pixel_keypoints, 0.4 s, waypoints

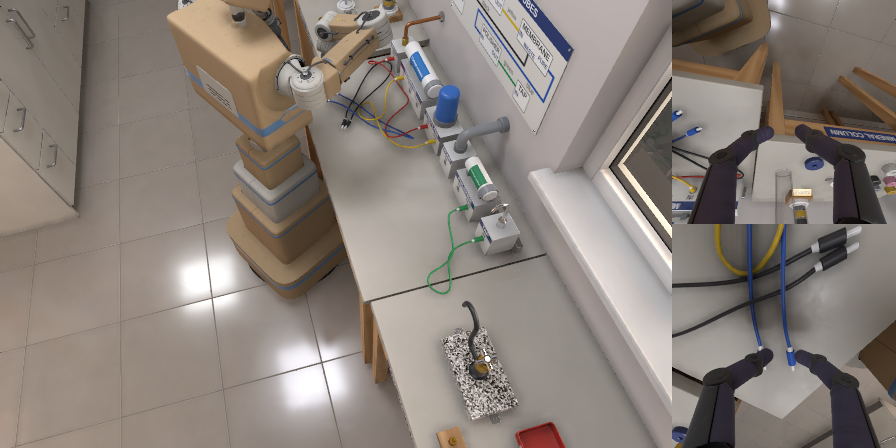R -11 -514 1793, 5 41 91, -71 66 -25, 24, tips 0 -21 146, 0 20 147. L -207 -712 1865, 31 33 89, -48 -75 45, 24, tips 0 21 146, 0 -19 146. Base. Camera 1328, -6 -52 -85

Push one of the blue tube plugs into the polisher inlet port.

R488268520492298518485308515t500500500i500500500 L435203500445229501451240499t500500500i500500500 B500500500
